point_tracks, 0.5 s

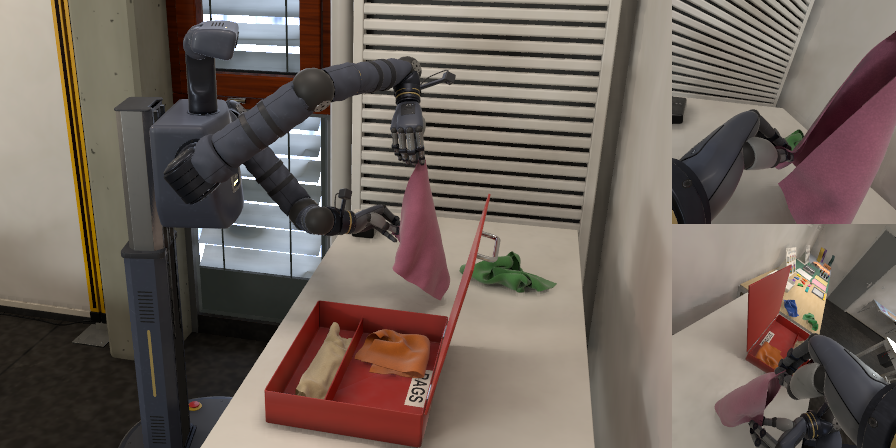R 198 -154 1864, 15 94 30, -17 32 -93, 0, tips 13 48 120, 21 53 125, 4 54 124, -13 51 122, -28 52 110. L 172 19 1989, 87 50 -6, -38 57 -73, 0, tips 15 -41 126, 17 -53 126, 3 -48 126, -13 -47 122, -28 -49 110. Base. Camera 1747, 0 -93 -38
0: (412.0, 108.2, 1.829)
1: (418.6, 157.1, 1.874)
2: (418.0, 159.1, 1.855)
3: (0.013, 0.048, 0.120)
4: (0.021, 0.053, 0.125)
5: (0.004, 0.054, 0.124)
6: (-0.013, 0.051, 0.122)
7: (-0.028, 0.052, 0.110)
10: (361.9, 207.1, 1.996)
11: (401.8, 232.9, 1.982)
12: (404.3, 228.4, 1.996)
13: (0.015, -0.041, 0.126)
14: (0.017, -0.053, 0.126)
15: (0.003, -0.048, 0.126)
16: (-0.013, -0.047, 0.122)
17: (-0.028, -0.049, 0.110)
base: (0.000, 0.000, 0.000)

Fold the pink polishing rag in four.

0: (412.0, 108.2, 1.829)
1: (418.6, 157.0, 1.874)
2: (418.0, 159.1, 1.855)
3: (0.017, 0.057, 0.116)
4: (0.020, 0.044, 0.121)
5: (0.004, 0.052, 0.123)
10: (361.9, 207.1, 1.996)
11: (401.7, 233.0, 1.981)
12: (404.3, 228.3, 1.996)
13: (0.017, -0.067, 0.116)
14: (0.019, -0.036, 0.120)
15: (0.005, -0.041, 0.123)
17: (-0.028, -0.050, 0.110)
